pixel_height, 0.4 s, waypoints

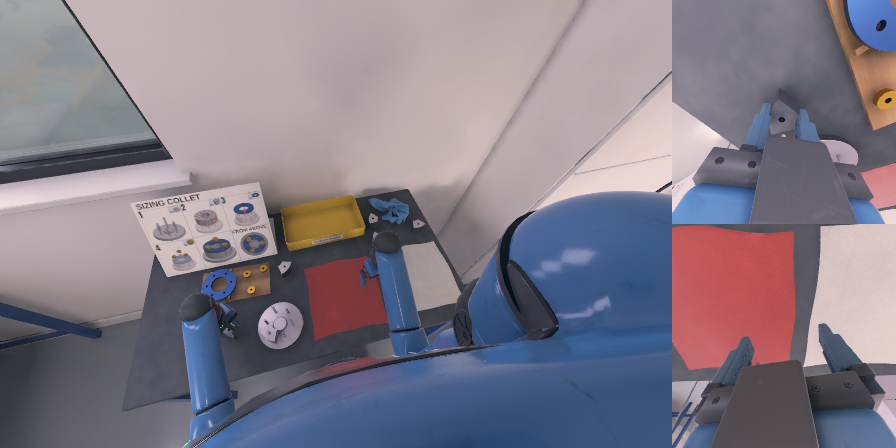R 140 794 342, 0 100 0, 92 0 38, 94. L -345 836 182, 0 100 0, 55 0 83, 37. Base. Camera 876, 0 81 58, 100 0 0

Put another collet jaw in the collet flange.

R375276082 L224325097500487500463 B500500500
